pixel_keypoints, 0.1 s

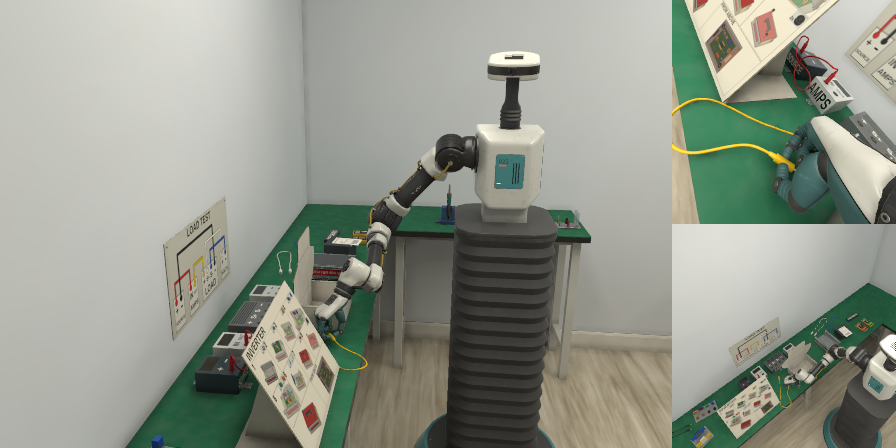R -16 354 1899, 3 98 18, -85 12 -51, 0, tips 18 35 106, 19 55 108, 7 45 63, -10 43 56, -22 42 51. Base. Camera 920, -1 -96 -30

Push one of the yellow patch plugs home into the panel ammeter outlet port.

R492615500498670502489673499t502514494i504485488m500500501r500500500l500500500 B500500500
